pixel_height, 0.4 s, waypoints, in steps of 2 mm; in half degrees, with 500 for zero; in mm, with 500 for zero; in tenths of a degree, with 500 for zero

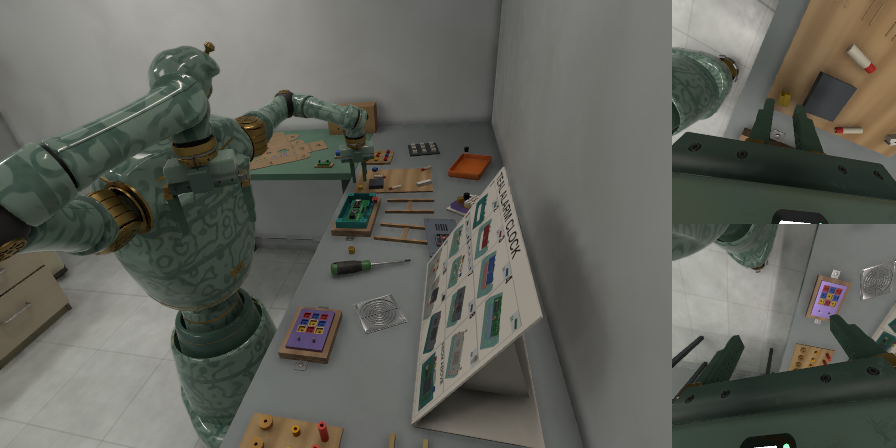R -254 322 592, -1 100 1, 98 1 19, 110. L 13 554 1212, 0 100 1, 100 0 4, 25. Base. Camera 1404, -6 51 86, 99 12 0

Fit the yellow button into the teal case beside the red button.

R218220541 L359186409500498500500 B500500500
